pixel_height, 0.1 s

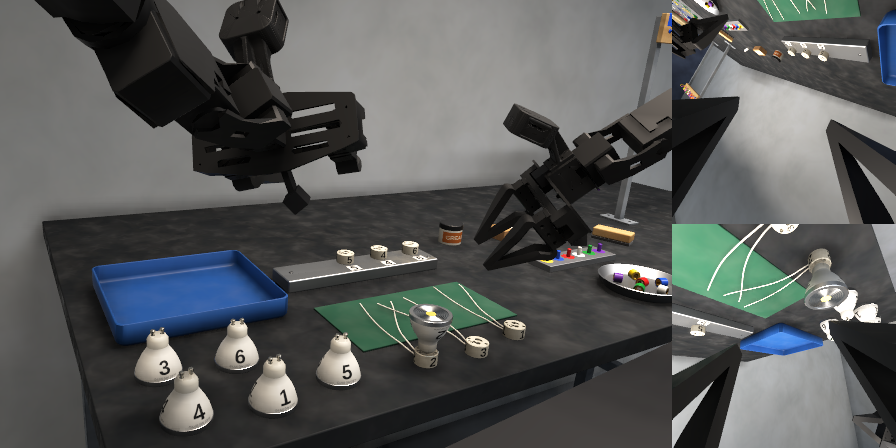R 192 211 646, -70 70 13, -6 12 -99, 66. L -11 110 559, 38 38 85, -92 28 29, 66. Camera 347, 2 29 96, 100 -6 0

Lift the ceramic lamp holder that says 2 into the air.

R483260120500488506500 L319160238511518498500
